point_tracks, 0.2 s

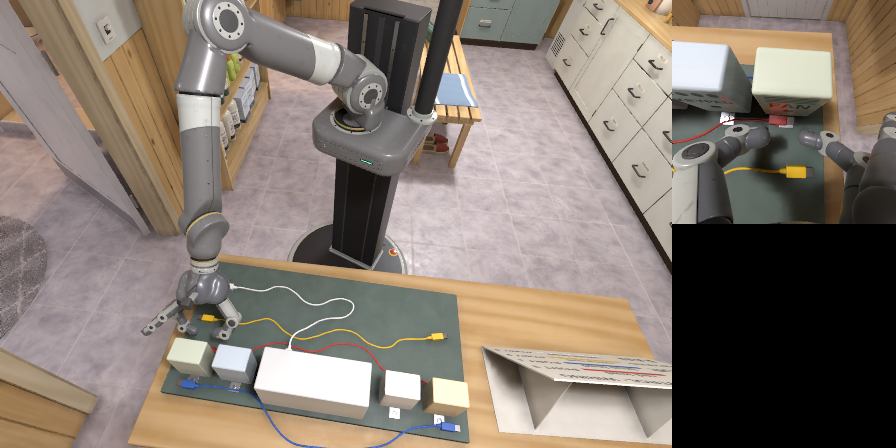R -314 267 833, -11 95 30, -99 -13 5, 33, tips 0 -29 158, 30 125 157, 0 27 160, -30 125 156. Base. Camera 886, 4 -63 -78
0: (203.9, 289.5, 0.797)
1: (214.9, 335.6, 0.831)
2: (193.4, 332.5, 0.834)
3: (0.000, -0.029, 0.158)
4: (0.030, 0.125, 0.157)
5: (0.000, 0.027, 0.160)
6: (-0.030, 0.125, 0.156)
base: (0.000, 0.000, 0.000)

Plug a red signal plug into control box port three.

0: (204.5, 292.3, 0.797)
1: (215.6, 338.3, 0.831)
2: (193.9, 335.1, 0.834)
6: (-0.030, 0.126, 0.156)
